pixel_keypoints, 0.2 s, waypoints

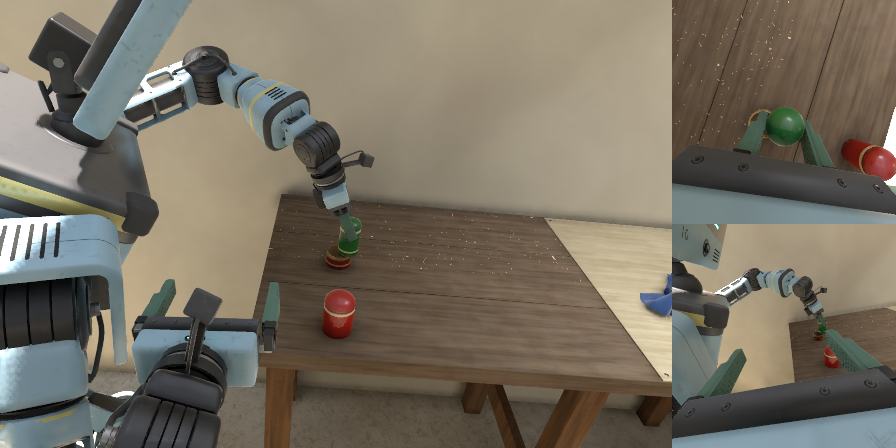R -133 80 549, -1 -45 89, 100 3 2, 110. L 30 10 1032, 33 79 52, 10 52 -85, 44. Base. Camera 647, 10 -85 -51

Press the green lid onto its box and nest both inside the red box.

R358713500329599500441604500 L469436491490515496487495488 B500500500
